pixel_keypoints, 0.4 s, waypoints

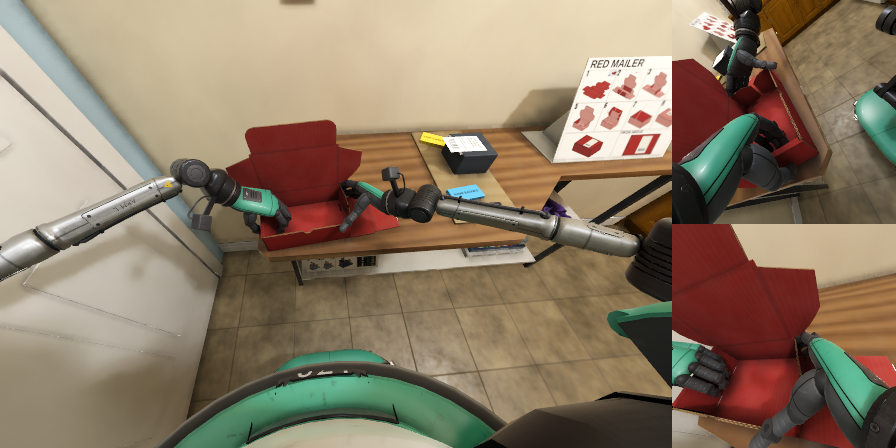R 4 -40 591, -81 45 38, -11 -75 65, 96, tips 24 -34 110, 20 126 111, 4 125 113, -13 121 113, -29 116 93. L -169 16 575, -4 59 80, -97 16 -17, 29, tips 15 -27 123, 21 -69 124, 4 -74 125, -13 -74 121, -27 -71 109. Base. Head -6 49. Camera 1327, 1 -59 -81

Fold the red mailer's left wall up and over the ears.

R540445511503503514498456510t491504502i500499501m500497501r500499501 L423461506427510506438508501t500490499i500507500m500503500r500500500l500502500 B500500500
